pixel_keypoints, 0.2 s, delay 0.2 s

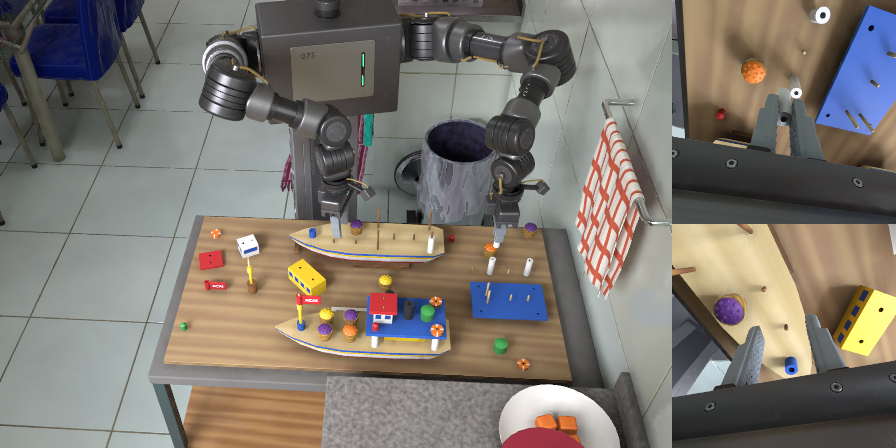R 11 5 1721, 7 75 66, -32 64 -70, 42. L 389 25 1685, 2 72 69, -3 69 -72, 13. Base. Camera 1328, -1 -72 -70

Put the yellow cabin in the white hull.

R475470482492517481472545477 L639424501632485504634478498 B500500500
